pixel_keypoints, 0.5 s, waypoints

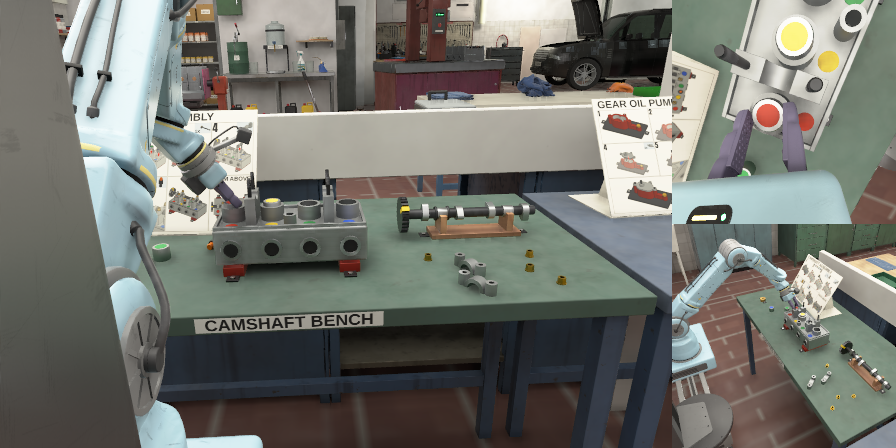R -190 -44 913, 51 65 56, 54 27 -80, 32. Base. Camera 395, -2 -94 -34

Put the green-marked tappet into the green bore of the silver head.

R354389496391453501404465492 B500500500
